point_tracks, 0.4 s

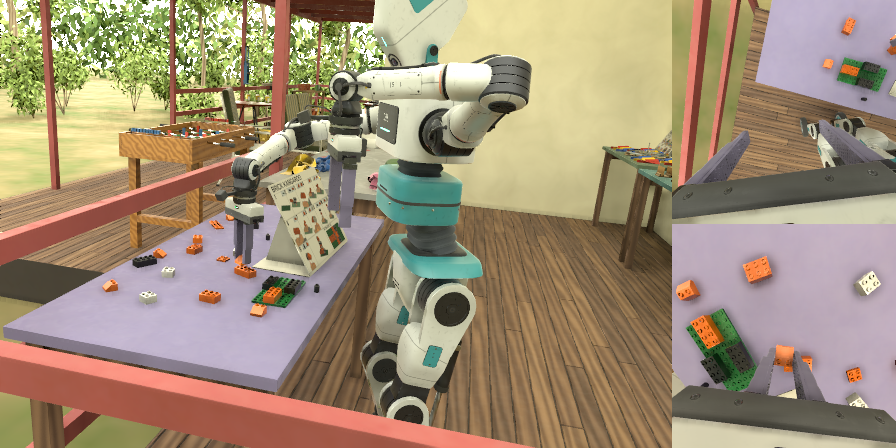R -269 96 1646, -7 96 27, -67 -25 70, 30. L 6 -24 1200, -7 96 26, -17 -27 95, 128. Base. Camera 618, 7 -96 -26
0: (242.9, 216.2, 1.614)
1: (246.6, 258.9, 1.628)
2: (236.9, 253.8, 1.664)
10: (342.0, 155.0, 1.169)
11: (332.1, 203.4, 1.270)
12: (344.4, 221.1, 1.130)
base: (0.000, 0.000, 0.000)

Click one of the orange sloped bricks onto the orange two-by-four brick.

0: (263.3, 227.8, 1.529)
1: (264.8, 270.7, 1.557)
2: (258.3, 269.2, 1.564)
10: (342.1, 155.0, 1.168)
11: (332.2, 203.3, 1.270)
12: (344.4, 221.2, 1.130)
